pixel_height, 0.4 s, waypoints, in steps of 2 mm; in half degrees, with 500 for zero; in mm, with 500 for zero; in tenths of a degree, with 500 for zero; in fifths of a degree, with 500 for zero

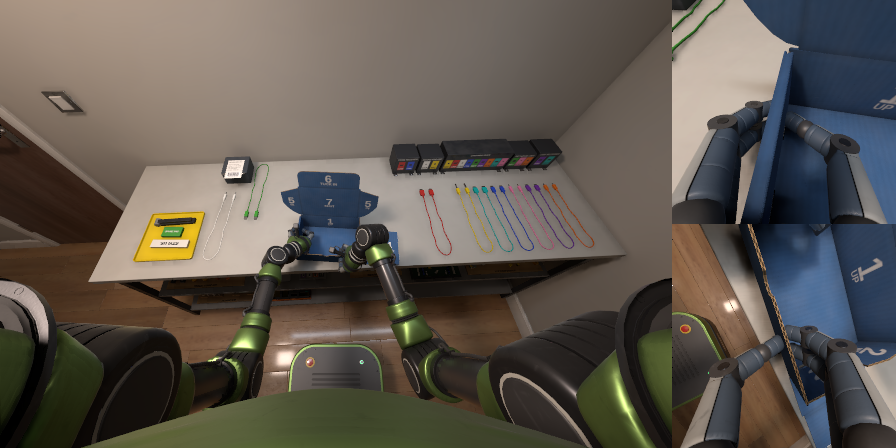R 21 829 367, -28 87 41, 28 -34 90, 0, tips 0 -8 142, 12 6 144, -12 8 145. L -143 864 505, -5 56 83, 100 4 4, 3, tips 0 7 142, 12 -12 147, -12 -13 146. Base. Head 0 58. Camera 1695, 0 85 53, 100 0 0

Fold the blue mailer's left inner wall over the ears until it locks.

R341257431500501500500t500514493i500491496m500486493 L301230415497503497497t500486493i500517493m500517493 B500500500 E501500
